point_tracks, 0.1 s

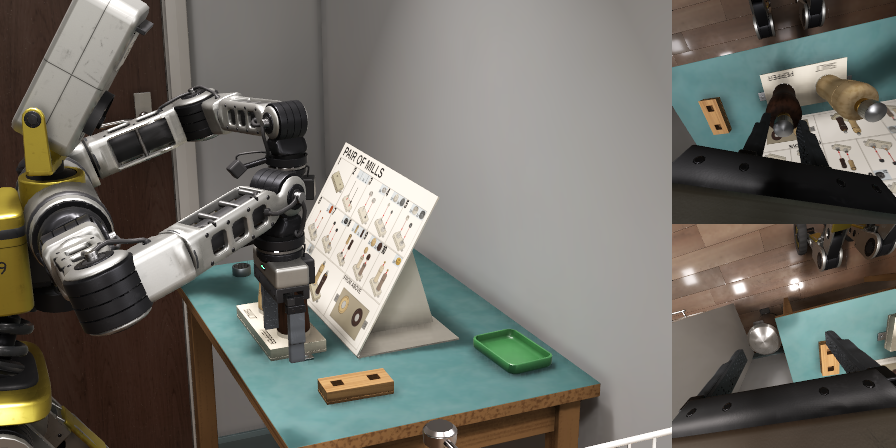R -73 156 1485, 2 95 31, -34 -29 90, 110. L -78 30 1793, 2 95 31, 6 -31 95, 37. Base. Camera 773, -2 -95 -31
0: (278.9, 254.2, 1.447)
1: (296.7, 353.5, 1.426)
2: (269.1, 318.1, 1.543)
10: (286.3, 171.9, 1.756)
11: (290.5, 235.4, 1.820)
12: (287.1, 246.2, 1.766)
base: (0.000, 0.000, 0.000)

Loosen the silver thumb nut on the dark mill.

0: (279.0, 254.2, 1.448)
1: (296.8, 353.5, 1.427)
2: (269.2, 318.1, 1.543)
10: (285.7, 171.8, 1.755)
11: (294.8, 235.4, 1.818)
12: (282.6, 246.0, 1.767)
